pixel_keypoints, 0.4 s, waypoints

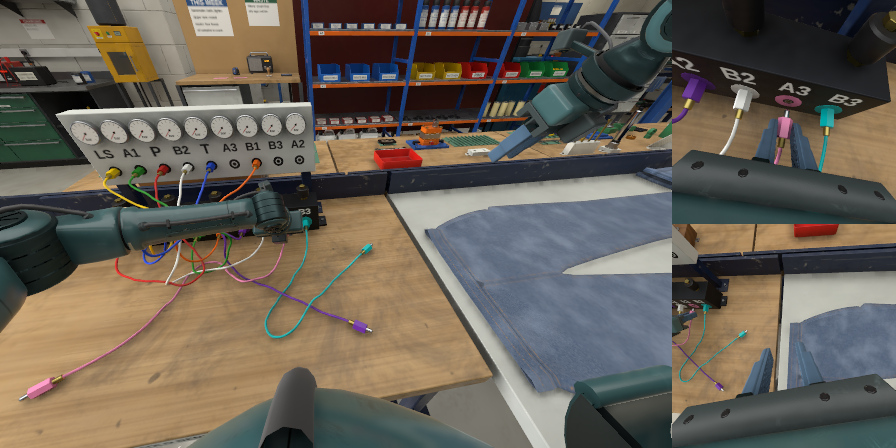R 305 -129 403, -20 35 92, 92 -26 30, 32. L -143 22 627, -7 22 97, 99 -10 10, 18. Base. Camera 456, 0 -77 -63

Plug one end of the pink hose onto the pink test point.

L441490518451505514444506517 B500500500
